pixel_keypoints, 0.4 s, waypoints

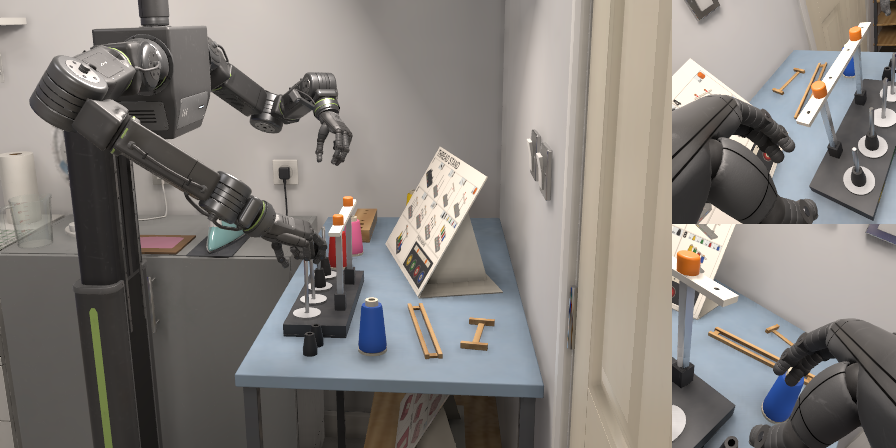R -64 64 1394, 15 77 62, 98 -21 2, 42, tips 13 12 104, 20 67 105, 5 66 105, -8 34 55, -18 33 50. L -19 -154 1820, -21 98 1, -71 -16 69, 40, tips 13 -13 104, 20 -66 105, 6 -65 106, -8 -34 55, -18 -32 50. Base. Camera 1449, -3 -97 -25

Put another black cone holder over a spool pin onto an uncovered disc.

R449561463444631474479632464t500500500i500500500m500500500r500500500l500500500 L502315500483387500498390502t500499500i500501500r500500499l500500499
